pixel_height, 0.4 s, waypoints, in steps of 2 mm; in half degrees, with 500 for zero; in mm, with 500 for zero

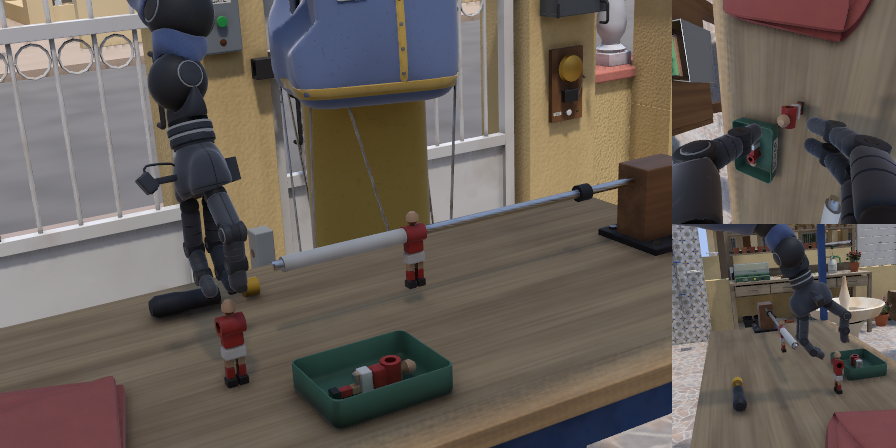R -169 435 1124, 19 93 -33, -42 38 82, 57, tips 0 -40 176, 15 39 178, -15 39 178. Camera 1378, -2 31 95, 100 7 0

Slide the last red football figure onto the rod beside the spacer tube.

R222280471499500501499t500500500i500500500m500500500
